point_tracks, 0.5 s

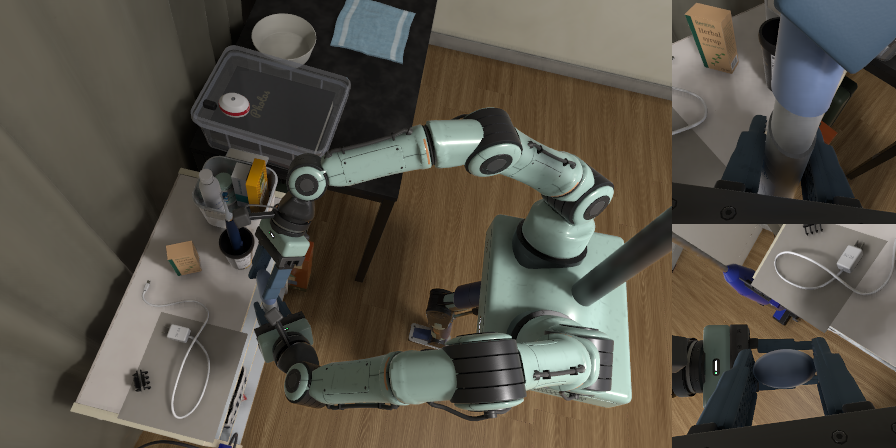R -132 107 878, -38 83 41, -54 -56 62, 48. L -135 166 960, -41 -43 80, 91 -30 30, 32. Camera 1068, 8 -44 -89
0: (285.4, 227.7, 0.829)
1: (271.7, 293.5, 0.857)
2: (255.0, 269.7, 0.899)
10: (287.4, 343.7, 0.864)
11: (279.7, 301.3, 0.968)
12: (255.4, 310.3, 0.952)

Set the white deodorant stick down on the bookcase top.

0: (283.6, 210.2, 0.800)
1: (268.3, 277.1, 0.831)
2: (253.6, 256.7, 0.867)
10: (287.3, 343.8, 0.863)
11: (277.3, 302.3, 0.966)
12: (257.5, 309.6, 0.953)
